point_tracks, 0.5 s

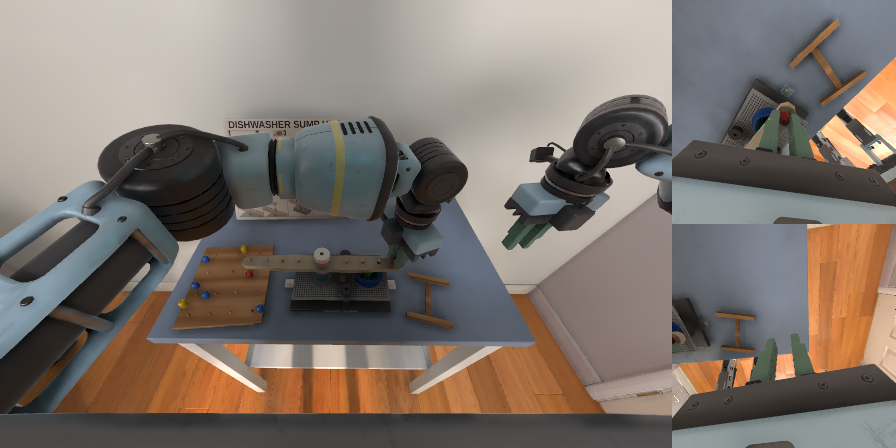R 342 33 422, 0 70 72, 99 -8 8, 21. L 123 71 459, -4 69 72, 35 69 -64, 14. Base. Head 0 46. Camera 488, 0 -69 -72
0: (563.4, 189.0, 0.336)
1: (506.7, 241.3, 0.420)
2: (526.8, 239.5, 0.423)
10: (411.8, 215.9, 0.372)
11: (399.5, 264.4, 0.448)
12: (390.8, 251.4, 0.470)
base: (0.000, 0.000, 0.000)
head: (0.001, 0.803)

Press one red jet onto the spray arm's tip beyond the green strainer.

0: (563.9, 188.6, 0.335)
1: (506.9, 241.0, 0.419)
2: (527.0, 239.1, 0.422)
10: (411.8, 209.8, 0.362)
11: (400.3, 259.3, 0.440)
12: (393.0, 248.6, 0.458)
head: (0.000, 0.802)
